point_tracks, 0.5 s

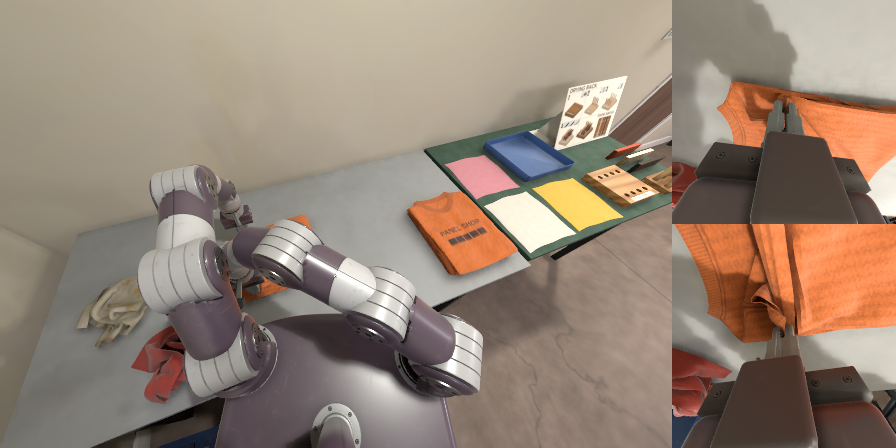R -266 212 733, -1 59 81, 94 -28 22, 4. L -347 32 857, -2 58 81, 94 -27 21, 7. Base. Head 0 54. Camera 1564, 0 -58 -81
0: (241.8, 272.9, 0.636)
1: (249.9, 289.0, 0.730)
2: (257.4, 286.5, 0.735)
10: (233.5, 211.8, 0.759)
11: (248.0, 230.3, 0.860)
12: (240.8, 232.3, 0.854)
base: (0.000, 0.000, 0.000)
head: (-0.002, 0.949)

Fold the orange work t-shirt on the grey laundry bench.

0: (244.1, 273.9, 0.646)
1: (247.1, 290.9, 0.736)
2: (253.5, 289.2, 0.742)
10: (235.2, 213.7, 0.770)
11: (245.1, 233.1, 0.867)
12: (237.7, 234.5, 0.859)
